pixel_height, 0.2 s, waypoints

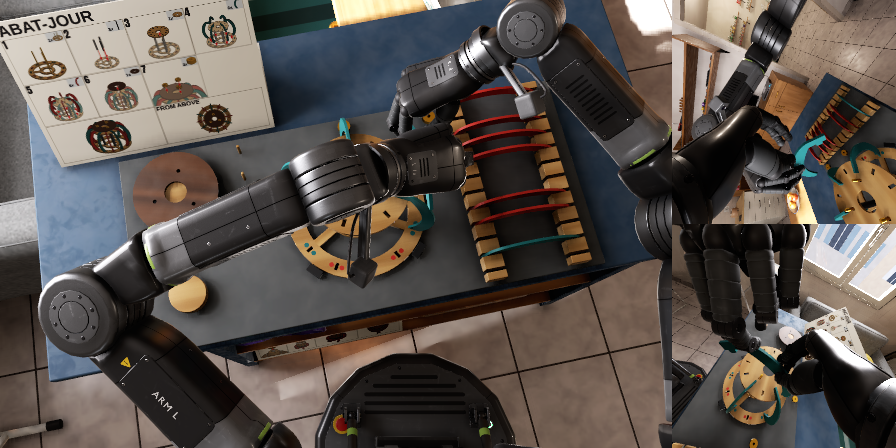R 107 828 352, -6 97 -24, -99 -8 -9, 0, tips 15 40 124, 24 54 125, 7 55 125, -10 43 56, -22 42 51. L 113 766 287, 9 89 45, -99 12 -6, 20, tips 15 -29 124, 24 -64 126, 6 -64 125, -10 -40 66, -21 -39 60. Base. Camera 1165, -1 96 27, 100 1 0

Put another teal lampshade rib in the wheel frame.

R418137338500501500500t503518493i497491496m498491495r500500500l501500500 L430165400500500500501t500500500i500500500m500501500r500500500l500500500 B500500500
